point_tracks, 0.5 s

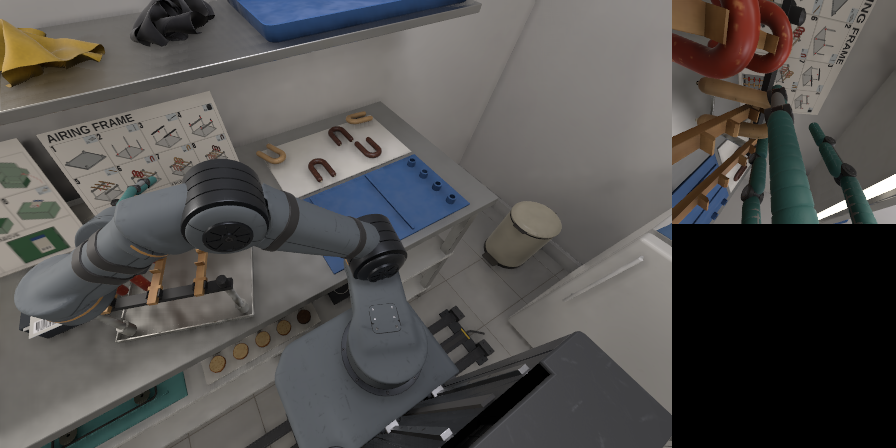R -394 -53 606, -18 -46 87, -89 -29 -34, 74. Base. Camera 670, 0 -59 -81
0: (133.3, 224.6, 0.502)
1: (181.3, 206.1, 0.622)
2: (134.2, 192.4, 0.590)
base: (0.000, 0.000, 0.000)

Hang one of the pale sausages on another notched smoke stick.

0: (136.8, 229.1, 0.512)
1: (182.7, 209.3, 0.631)
2: (138.5, 196.5, 0.601)
